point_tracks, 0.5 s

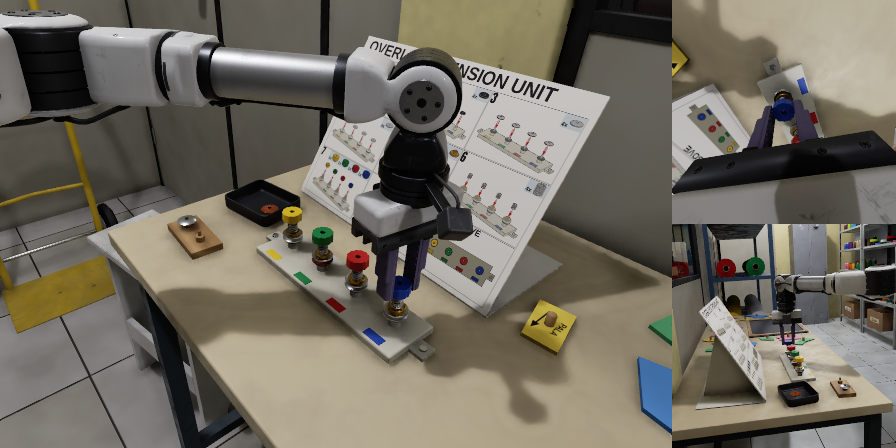R 73 68 534, -3 84 54, -85 26 -45, 28. Camera 417, 3 -84 -54
0: (409.6, 190.9, 0.470)
1: (413.3, 275.5, 0.545)
2: (380.9, 288.4, 0.524)

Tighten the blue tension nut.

0: (409.7, 190.9, 0.470)
1: (413.3, 289.1, 0.524)
2: (382.4, 274.9, 0.544)
